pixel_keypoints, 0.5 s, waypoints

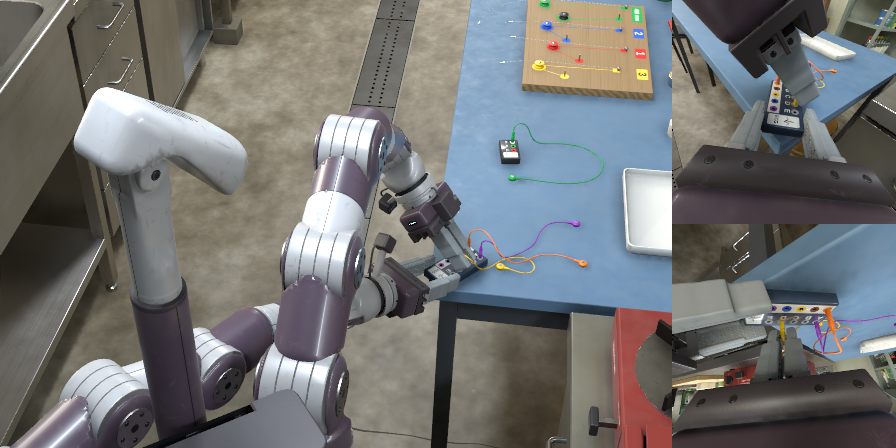R 207 57 1746, 57 79 23, 52 -56 65, 9. L 170 81 1758, 76 -21 61, 62 50 -61, 49. Camera 1216, -2 -76 -65

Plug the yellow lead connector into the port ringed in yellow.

R586464501623557503628546499 L547613506612604509588576506
